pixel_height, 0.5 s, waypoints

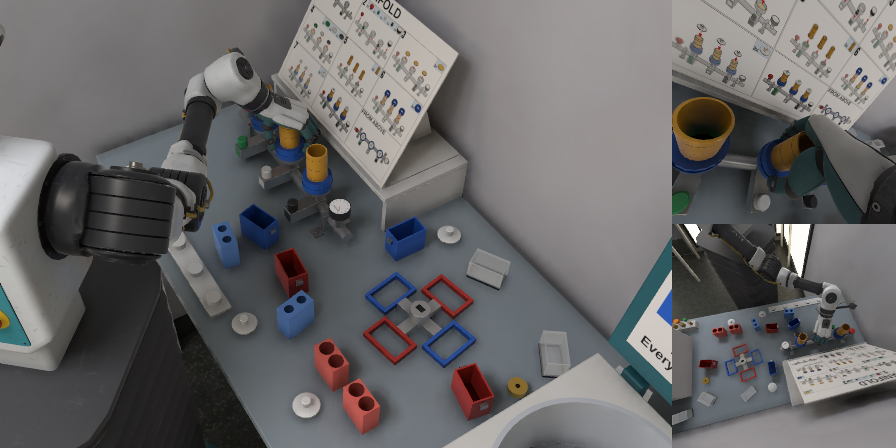R -93 1076 1197, 0 100 0, 98 0 21, 53, tips 15 13 124, 22 81 126, 4 81 126, -12 75 122, -28 77 109. Base. Camera 1186, 0 74 67, 100 0 0

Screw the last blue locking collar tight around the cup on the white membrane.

R289141111500537499486t501519497i499488499m500493499r500500500l500500500 B500500500
